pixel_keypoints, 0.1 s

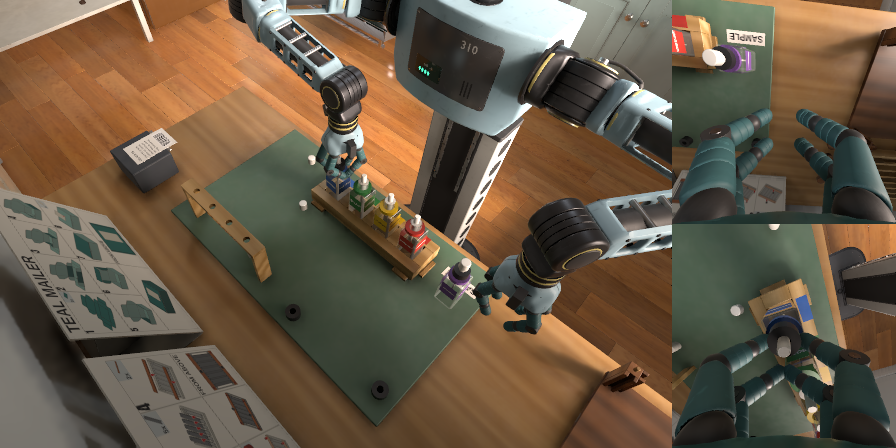R 13 -125 952, 0 56 83, 92 -33 23, 25, tips 18 -20 130, 19 21 131, -19 5 125, -19 -5 125. L 272 137 675, 0 56 83, 76 54 -36, 24, tips 18 20 131, 19 -20 131, -19 -20 131, -19 20 131. Base. Camera 1659, 1 -56 -83

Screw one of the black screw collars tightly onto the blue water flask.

R503360499498419504506419493t501520491i500465481m500484491r500515491 L695575500i500500500m500501500 B500500500
